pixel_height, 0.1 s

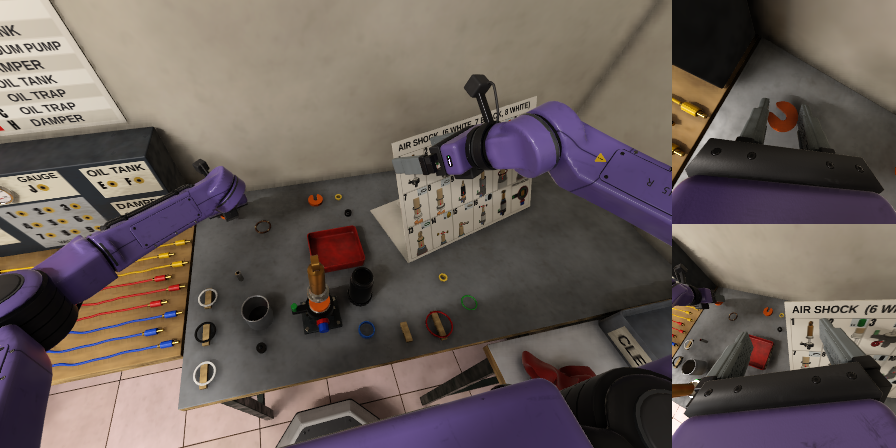R 157 363 440, -49 62 62, 79 0 61, 94. L -295 605 509, -31 83 46, 85 3 52, 41. Base. Camera 651, 0 80 60, 100 0 0

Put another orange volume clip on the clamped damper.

R418153288500500500500 L223216043497550495494
